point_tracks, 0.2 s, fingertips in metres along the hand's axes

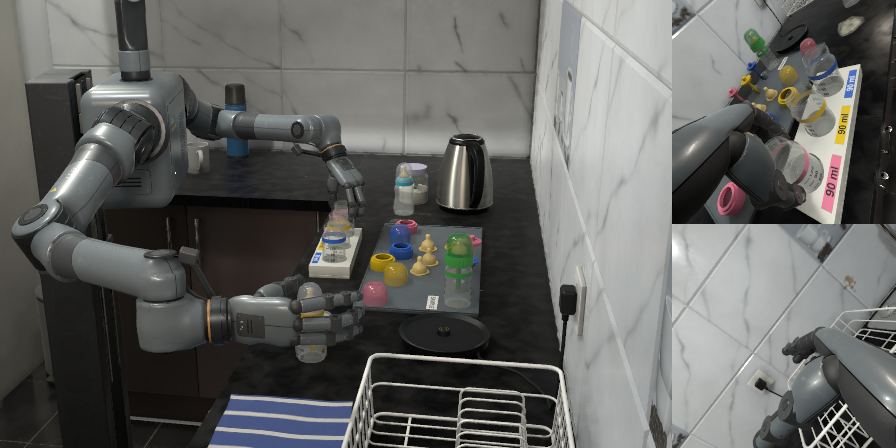R -16 97 1168, 73 -23 64, 68 23 -70, 96, tips 17 -13 122, 29 106 123, 6 107 125, -18 107 121. L 21 -30 2103, 0 95 31, -62 -24 75, 58, tips 16 -8 124, 27 -83 125, 6 -82 125, -13 -42 57. Base. Camera 727, -1 -95 -32
0: (254.8, 318.5, 1.091)
1: (296.4, 280.9, 1.208)
2: (352.1, 304.6, 1.127)
3 thumb: (0.017, -0.013, 0.122)
4 index: (0.029, 0.106, 0.123)
5 middle: (0.006, 0.107, 0.125)
6 ring: (-0.018, 0.107, 0.121)
10: (343.2, 164.8, 2.065)
11: (333.7, 207.6, 2.132)
12: (353.1, 214.8, 2.074)
13 thumb: (0.016, -0.008, 0.124)
14 index: (0.027, -0.083, 0.125)
15 middle: (0.006, -0.082, 0.125)
16 ring: (-0.013, -0.042, 0.057)
base: (0.000, 0.000, 0.000)

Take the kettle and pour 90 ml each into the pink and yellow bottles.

0: (254.7, 318.5, 1.091)
1: (296.3, 280.8, 1.208)
2: (352.0, 304.6, 1.127)
4 index: (0.029, 0.106, 0.124)
10: (343.2, 164.7, 2.065)
11: (332.3, 207.1, 2.136)
12: (354.6, 215.3, 2.069)
13 thumb: (0.016, -0.004, 0.124)
14 index: (0.028, -0.089, 0.125)
15 middle: (0.006, -0.089, 0.125)
16 ring: (-0.013, -0.040, 0.064)
